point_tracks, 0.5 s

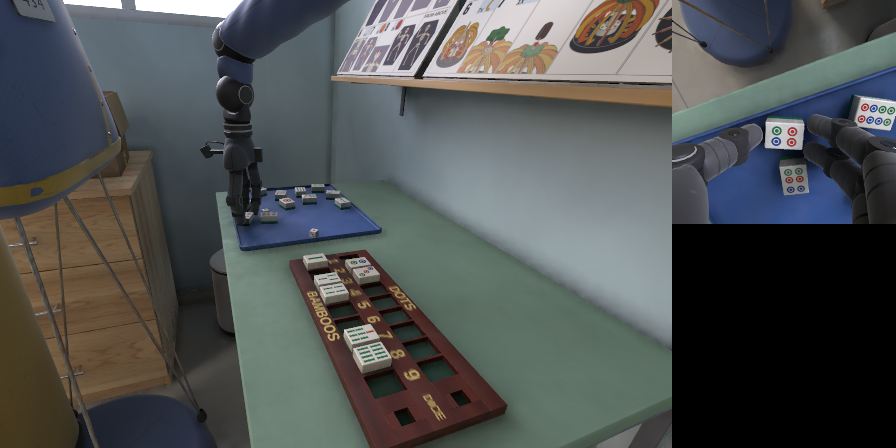R -219 -31 815, -3 92 40, 5 -40 92, 43, tips 0 -33 177, 15 32 178, -15 32 178. Camera 1141, 3 -92 -40
0: (239.8, 160.7, 0.767)
1: (239.8, 215.0, 0.786)
2: (247.5, 205.5, 0.844)
3: (0.000, -0.033, 0.177)
4: (0.015, 0.032, 0.178)
5: (-0.015, 0.032, 0.178)

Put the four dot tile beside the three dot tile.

0: (240.0, 161.5, 0.767)
1: (241.4, 214.1, 0.796)
2: (246.5, 207.7, 0.835)
3: (0.000, -0.027, 0.176)
4: (0.015, 0.026, 0.177)
5: (-0.015, 0.025, 0.178)
